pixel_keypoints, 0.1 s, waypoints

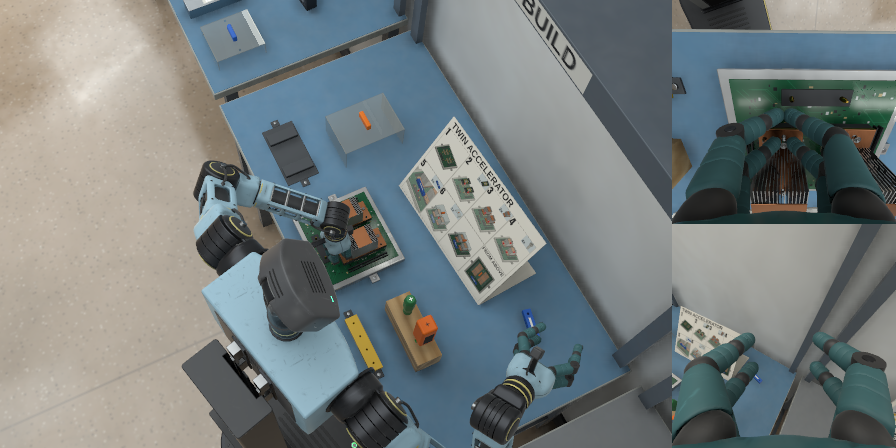R 413 228 1475, 64 -47 61, 77 46 -45, 59, tips 19 -38 131, 19 38 131, -19 38 131, -19 -38 131. L 0 76 2147, 1 41 91, -43 -82 37, 0, tips 19 7 131, 19 -8 131, -19 -11 132, -19 11 132. Base. Camera 2907, -1 -41 -91

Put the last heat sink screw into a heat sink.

R685736500697662501737697499t500499500i500501500m500501500r500499500 L499514501498535501501545501t500499499i500501500m500505498r500495498 B500500500
